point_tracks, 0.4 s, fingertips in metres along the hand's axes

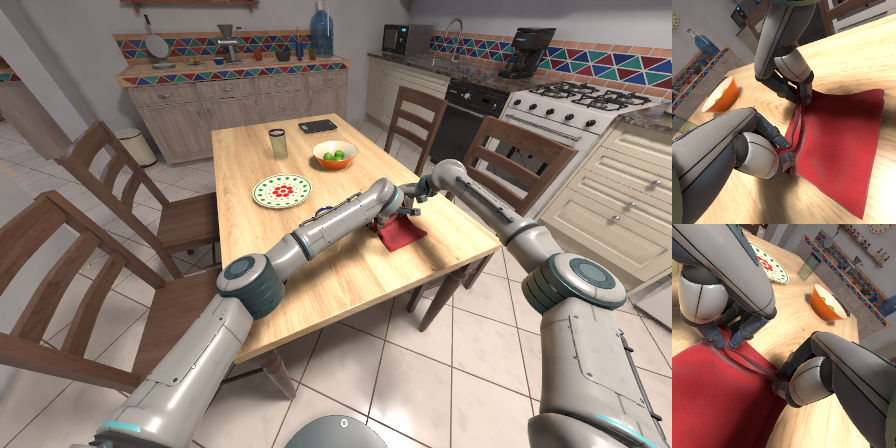R 219 -41 777, -2 72 69, -62 -55 56, 0, tips 16 40 123, 21 53 120, 4 50 124, -13 48 120, -28 50 106. L 141 6 736, 1 72 69, -12 69 -72, 0, tips 18 -45 122, 22 -59 122, 4 -51 124, -13 -47 120, -27 -50 106. Camera 544, 0 -73 -69
0: (406.2, 181.8, 0.694)
1: (400.3, 212.7, 0.772)
2: (395.8, 209.7, 0.783)
3 thumb: (0.016, 0.040, 0.123)
4 index: (0.021, 0.053, 0.120)
5 middle: (0.004, 0.050, 0.124)
6 ring: (-0.013, 0.048, 0.120)
7 little: (-0.028, 0.050, 0.106)
10: (383.0, 195.3, 0.653)
11: (377.8, 227.0, 0.729)
12: (377.7, 222.8, 0.743)
13 thumb: (0.018, -0.045, 0.122)
14 index: (0.022, -0.059, 0.122)
15 middle: (0.004, -0.051, 0.124)
16 ring: (-0.013, -0.047, 0.120)
17 little: (-0.027, -0.050, 0.106)

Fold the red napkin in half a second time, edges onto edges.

0: (403.6, 182.9, 0.709)
1: (398.0, 212.8, 0.788)
2: (393.6, 209.8, 0.799)
3 thumb: (0.016, 0.053, 0.118)
4 index: (0.021, 0.048, 0.119)
5 middle: (0.004, 0.046, 0.121)
6 ring: (-0.013, 0.050, 0.120)
7 little: (-0.028, 0.052, 0.107)
10: (380.5, 196.3, 0.668)
11: (375.7, 227.1, 0.744)
12: (375.6, 223.0, 0.758)
13 thumb: (0.016, -0.054, 0.118)
14 index: (0.021, -0.052, 0.120)
15 middle: (0.004, -0.046, 0.122)
16 ring: (-0.013, -0.049, 0.120)
